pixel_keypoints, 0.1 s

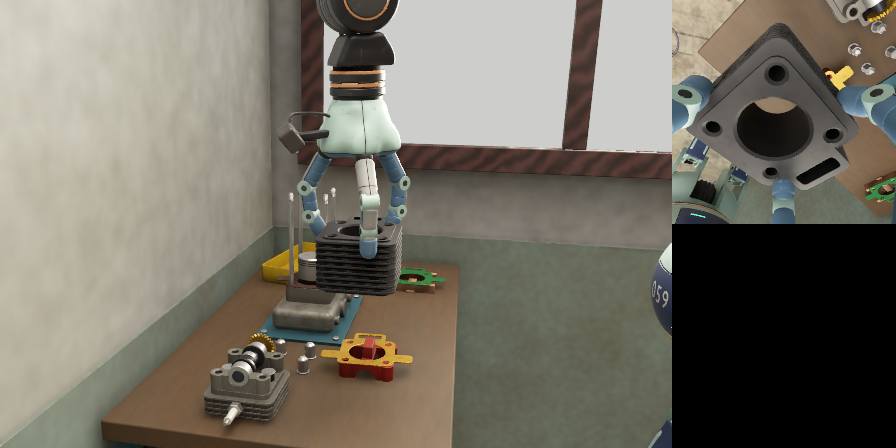R 26 7 702, 2 96 28, -13 -28 95, 86, tips 0 -59 146, 40 24 146, -41 23 146. Base. Camera 411, 1 -97 -25

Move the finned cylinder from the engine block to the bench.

R522398505530572515516534495t500539493i458475480m541476482 B500500500
